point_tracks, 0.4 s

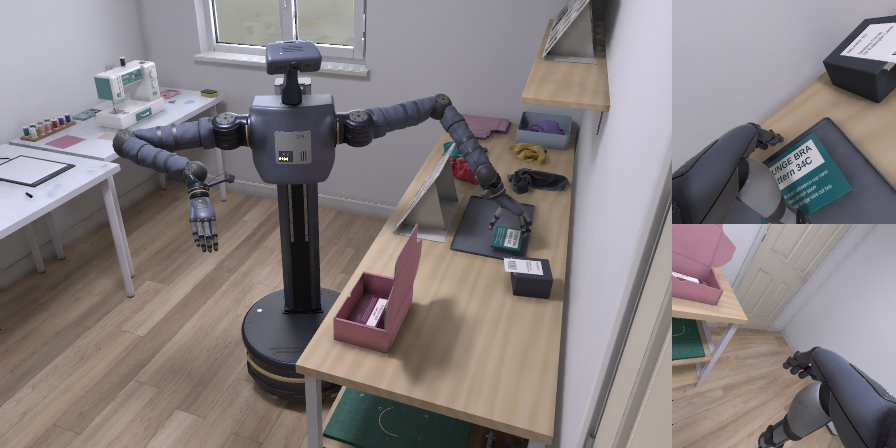R -377 54 1715, 7 95 31, 29 28 -91, 90, tips 15 -6 125, 21 100 125, 4 99 125, -13 99 122, -28 100 105. L 613 23 2005, 1 87 50, -93 -18 33, 96, tips 15 14 122, 21 -105 125, 4 -109 124, -12 -109 120, -28 -106 101. Base. Camera 1085, -1 -87 -50
0: (205.5, 202.8, 1.678)
1: (209.4, 235.3, 1.766)
2: (212.7, 246.5, 1.665)
3: (0.015, -0.006, 0.125)
4: (0.021, 0.100, 0.125)
5: (0.004, 0.099, 0.125)
6: (-0.013, 0.099, 0.122)
7: (-0.028, 0.100, 0.105)
10: (512.5, 199.5, 1.945)
11: (490.9, 226.6, 2.024)
12: (524.5, 232.6, 1.986)
13: (0.015, 0.014, 0.122)
14: (0.021, -0.105, 0.125)
15: (0.004, -0.109, 0.124)
16: (-0.012, -0.109, 0.120)
17: (-0.028, -0.106, 0.101)
base: (0.000, 0.000, 0.000)

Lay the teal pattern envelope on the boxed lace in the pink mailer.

0: (205.4, 202.8, 1.678)
1: (209.3, 235.3, 1.766)
2: (212.6, 246.5, 1.665)
6: (-0.012, 0.100, 0.122)
10: (511.9, 201.2, 1.952)
11: (490.4, 228.1, 2.031)
12: (523.8, 234.0, 1.993)
13: (0.015, 0.017, 0.120)
14: (0.022, -0.114, 0.120)
15: (0.004, -0.112, 0.122)
16: (-0.012, -0.112, 0.118)
17: (-0.028, -0.110, 0.098)
